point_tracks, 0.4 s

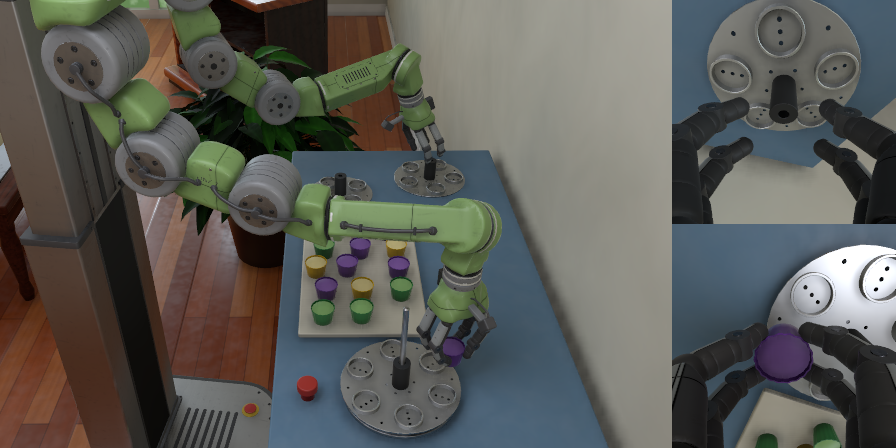R 194 209 1135, 0 82 58, -91 24 -35, 23, tips 19 -19 146, 18 19 146, -18 21 147, -18 -21 146. L 228 -190 1701, 31 69 65, -38 -54 75, 54, tips 19 35 147, 18 -35 147, -18 -34 147, -18 34 147. Base. Camera 919, 0 -82 -58
0: (458.2, 293.2, 1.066)
1: (461.1, 343.2, 1.142)
2: (439.5, 350.9, 1.128)
3: (0.019, -0.019, 0.146)
4: (0.018, 0.019, 0.146)
5: (-0.018, 0.021, 0.147)
6: (-0.018, -0.021, 0.146)
10: (414.3, 109.8, 1.623)
11: (418.5, 141.4, 1.729)
12: (432.7, 154.7, 1.673)
13: (0.019, 0.035, 0.147)
14: (0.018, -0.035, 0.147)
15: (-0.018, -0.034, 0.147)
16: (-0.018, 0.034, 0.147)
base: (0.000, 0.000, 0.000)

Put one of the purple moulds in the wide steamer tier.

0: (452.3, 316.3, 1.036)
1: (451.8, 367.0, 1.111)
2: (438.3, 373.8, 1.099)
3: (0.019, -0.010, 0.143)
4: (0.018, 0.007, 0.142)
5: (-0.018, 0.007, 0.142)
6: (-0.018, -0.009, 0.142)
10: (414.0, 109.7, 1.622)
11: (418.3, 141.3, 1.728)
12: (432.4, 154.5, 1.673)
